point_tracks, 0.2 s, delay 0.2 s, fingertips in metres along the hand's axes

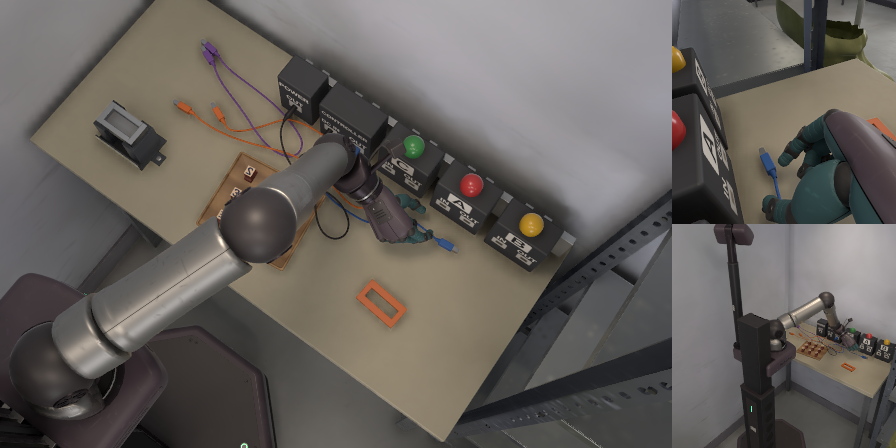R 164 -5 1461, 62 6 78, 26 93 -28, 19, tips 14 23 125, 15 70 125, 7 43 74, -10 40 66, -22 39 60. Camera 1461, 0 -29 -96
0: (386.4, 216.1, 1.367)
1: (420.2, 210.8, 1.466)
2: (426.2, 230.0, 1.456)
3 thumb: (0.014, 0.023, 0.125)
4 index: (0.015, 0.070, 0.125)
5 middle: (0.007, 0.043, 0.074)
6 ring: (-0.010, 0.040, 0.066)
7 little: (-0.022, 0.039, 0.060)

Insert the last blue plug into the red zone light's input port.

0: (413.7, 222.8, 1.361)
1: (440.6, 224.8, 1.466)
2: (443.8, 244.6, 1.455)
3 thumb: (0.015, 0.023, 0.124)
4 index: (0.014, 0.070, 0.125)
5 middle: (0.007, 0.044, 0.074)
7 little: (-0.022, 0.039, 0.059)
